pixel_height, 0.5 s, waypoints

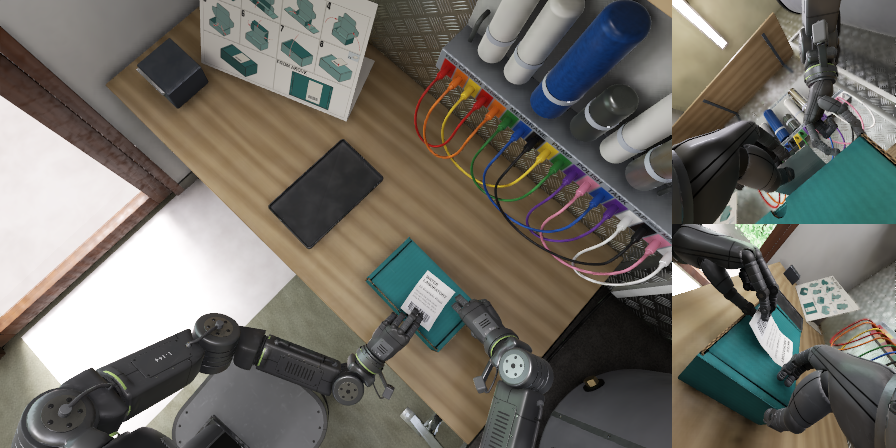R 282 974 15, 10 99 13, -56 -6 83, 36, tips 13 15 104, 20 64 105, 5 64 105, -8 34 56, -18 33 50. L 171 963 14, 63 38 68, -26 93 -28, 0, tips 11 -36 103, 18 -49 106, 3 -48 106, -9 -36 47, -18 -35 43. Base. Camera 1059, 0 98 22, 100 0 0

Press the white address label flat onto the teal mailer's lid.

R465315082499500500501t500500500i500503501m500500500r500500499l500500500 L425306135t499500500i500500500m500500499r500500500l500500500 B500500500
